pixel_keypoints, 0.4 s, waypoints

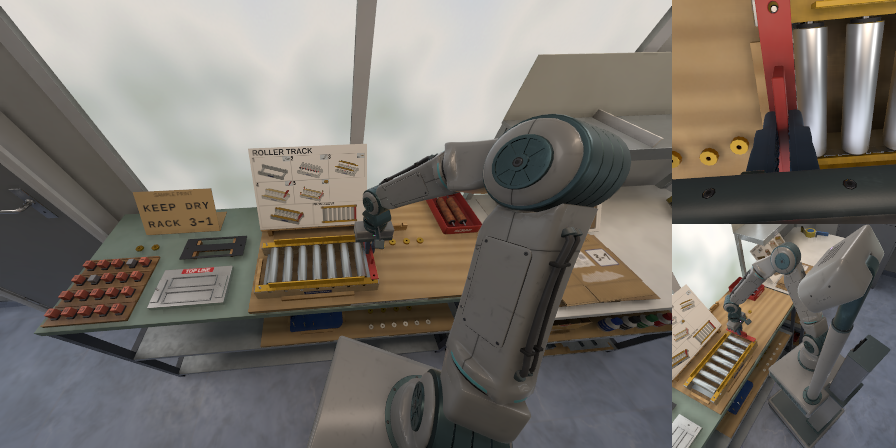R 113 85 747, 0 67 74, -100 6 -5, 8. Base. Head 18 48. Camera 733, 0 -67 -74

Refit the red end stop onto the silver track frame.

R537503506536537505530538506 B500500500
